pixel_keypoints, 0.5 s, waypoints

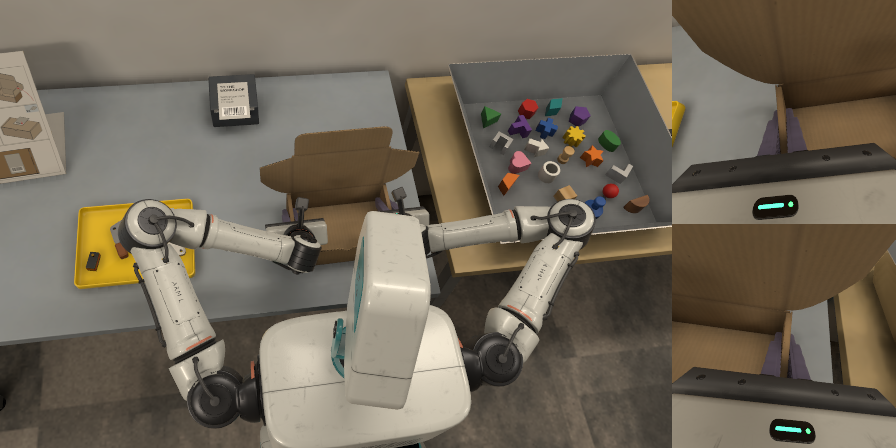R 115 -51 1413, -17 -33 93, 98 -11 14, 10. L -111 -22 1380, -18 -31 93, 98 -11 15, 10. Base. Camera 1250, 8 -46 -89

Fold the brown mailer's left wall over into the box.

R558492503541468503549468503 L459509503458483501449484502 B500500500
